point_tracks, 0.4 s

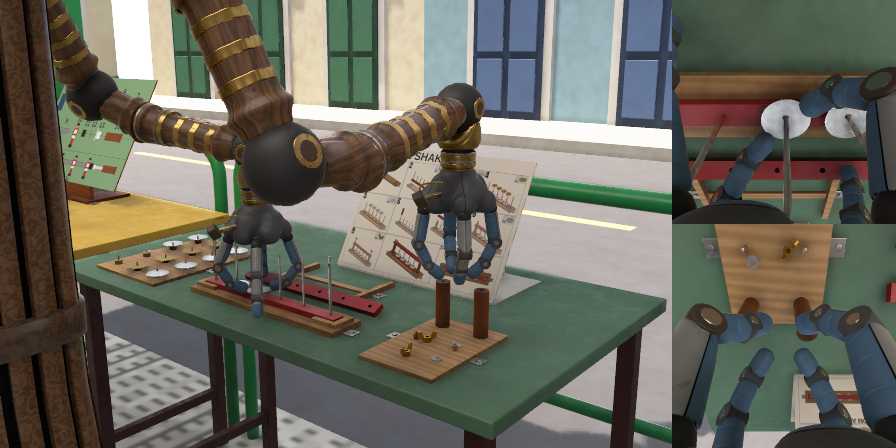R 211 80 1349, 2 97 24, -4 -24 97, 39, tips 0 -30 179, 29 0 179, 0 29 179, -29 0 179. L -151 133 1542, 2 97 24, -100 3 -4, 42, tips 0 33 163, 121 0 175, 0 -28 162, -121 0 175. Base. Camera 520, -2 -97 -24
0: (456.3, 201.5, 1.320)
1: (458.4, 273.5, 1.320)
2: (451.8, 263.4, 1.378)
3: (0.000, -0.030, 0.179)
4: (0.029, 0.000, 0.179)
5: (0.000, 0.029, 0.179)
6: (-0.029, 0.000, 0.179)
10: (256.8, 231.6, 1.513)
11: (244.1, 290.0, 1.541)
12: (274.9, 288.9, 1.544)
13: (0.000, 0.033, 0.163)
14: (0.121, 0.000, 0.175)
15: (0.000, -0.028, 0.162)
16: (-0.121, 0.000, 0.175)
base: (0.000, 0.000, 0.000)

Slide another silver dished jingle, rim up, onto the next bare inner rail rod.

0: (456.4, 201.5, 1.320)
1: (458.5, 273.5, 1.320)
2: (451.9, 263.4, 1.378)
4: (0.030, 0.000, 0.179)
5: (0.000, 0.030, 0.179)
6: (-0.030, 0.000, 0.179)
10: (256.8, 231.6, 1.513)
11: (243.3, 290.0, 1.541)
12: (275.9, 288.8, 1.544)
13: (0.000, 0.035, 0.166)
15: (0.000, -0.030, 0.162)
16: (-0.122, 0.000, 0.174)
